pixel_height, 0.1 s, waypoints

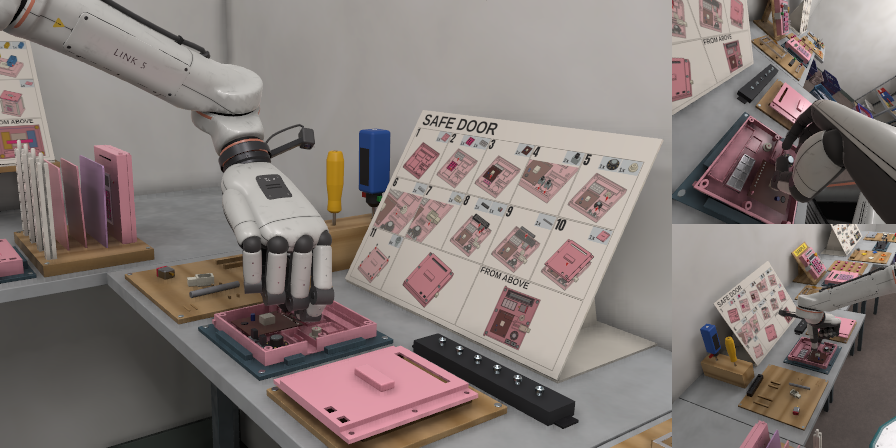R -52 331 827, -2 100 1, 55 1 -83, 5, tips 24 47 155, 25 84 157, 9 62 97, -14 58 86, -31 57 79. Base. Camera 362, 0 25 97, 100 -1 0

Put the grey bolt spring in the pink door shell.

R295325021499499499496t500502499i500498499m500500500r500500500l500500500 B500501500
